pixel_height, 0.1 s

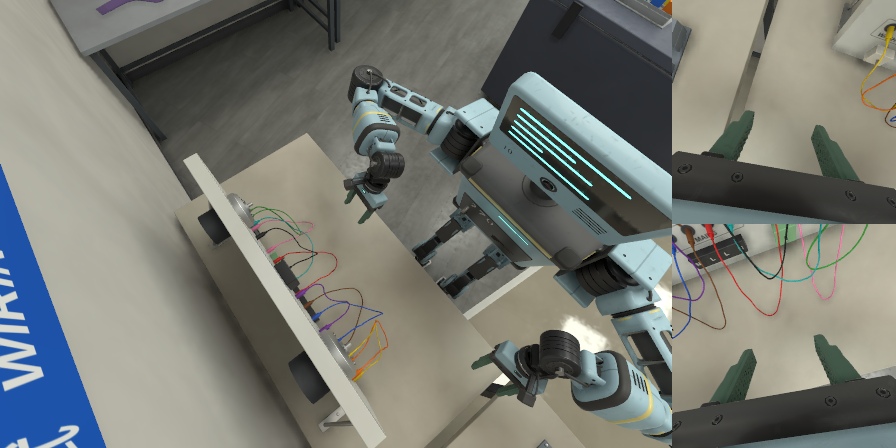R 52 881 401, -36 91 -22, -52 0 86, 70. L 380 871 -73, -34 89 -29, -65 0 76, 70. Base. Camera 1133, -1 93 37, 100 1 0

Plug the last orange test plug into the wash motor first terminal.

R354209252500500500500 L496382256502500498500 B500500500
